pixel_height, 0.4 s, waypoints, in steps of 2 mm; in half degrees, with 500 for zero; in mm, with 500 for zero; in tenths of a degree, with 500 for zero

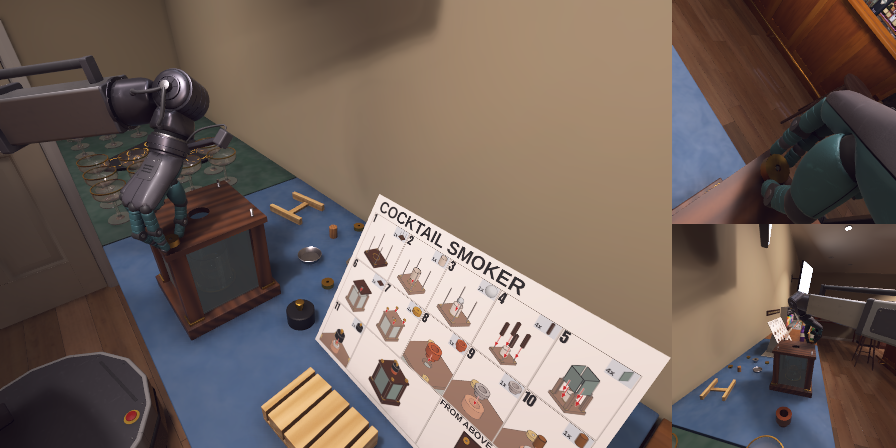R -286 375 521, 1 100 0, -45 0 -89, 22, tips 15 27 122, 23 65 123, 6 63 122, -8 29 65, -17 31 57. Base. Camera 1457, -1 56 83, 100 2 0

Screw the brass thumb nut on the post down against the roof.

R169237541499411499505t500497500i500503500m500504500r500500501l500500501 B500500500
